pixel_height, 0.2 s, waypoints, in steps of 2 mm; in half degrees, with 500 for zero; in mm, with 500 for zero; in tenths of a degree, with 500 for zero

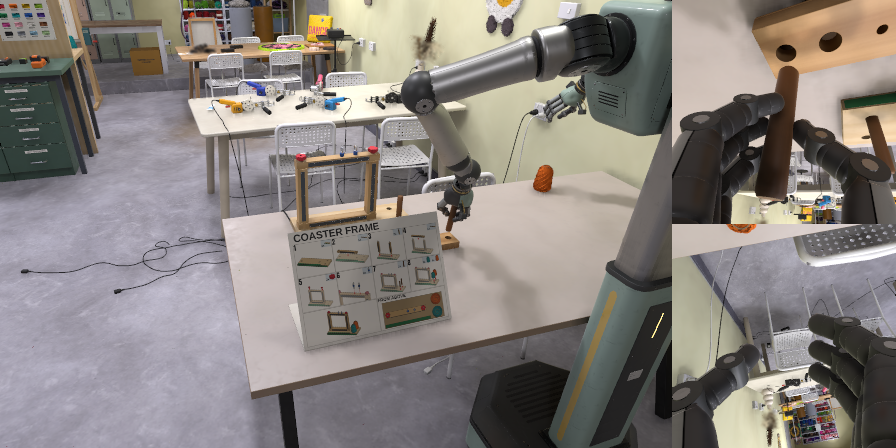R 886 517 1821, -25 82 51, -95 -13 -27, 39, tips 0 -29 145, 23 28 146, 0 28 147, -23 28 146. L 400 729 1376, 3 87 50, -100 -1 7, 15, tips 0 15 144, 23 -9 145, 0 -18 147, -23 -8 145. Base. Camera 1594, 0 49 87, 100 -1 0

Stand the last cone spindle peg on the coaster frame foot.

R554114539500500500501t500501500i500500500m500500500r500500500 L449203448499495500485t500492497i500500500m500512496r500500500 B500500500
